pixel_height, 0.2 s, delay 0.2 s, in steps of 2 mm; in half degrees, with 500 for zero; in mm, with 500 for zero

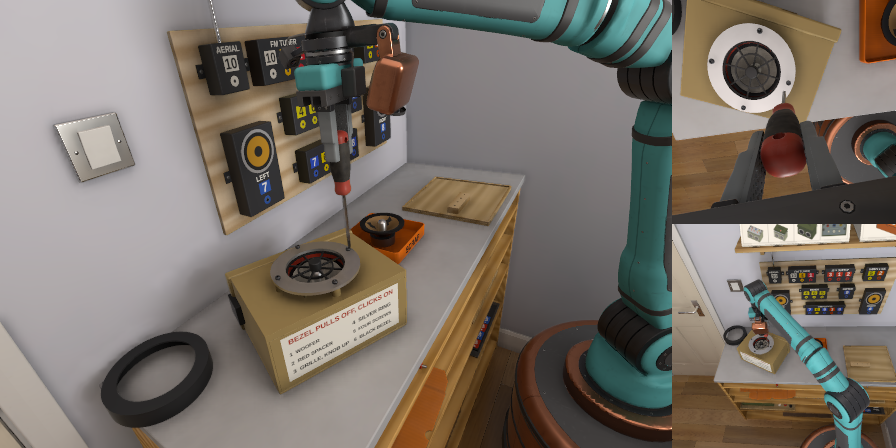R -11 149 530, 0 100 0, 50 0 86, 30. Camera 1301, -5 46 89, 99 10 0

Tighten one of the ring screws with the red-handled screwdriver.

R338149575500499500491
